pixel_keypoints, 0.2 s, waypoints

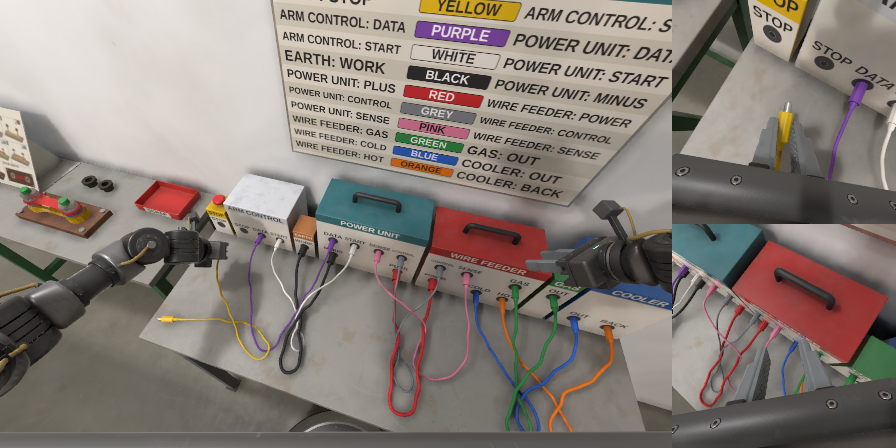R 412 73 587, -28 11 95, 88 -37 30, 34. L -349 84 873, 1 15 99, 100 2 -2, 15. Base. Head 0 51. Camera 820, 0 -62 -78

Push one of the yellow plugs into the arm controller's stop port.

R772554500 L371525533395532527388530529 B500500500 E500500
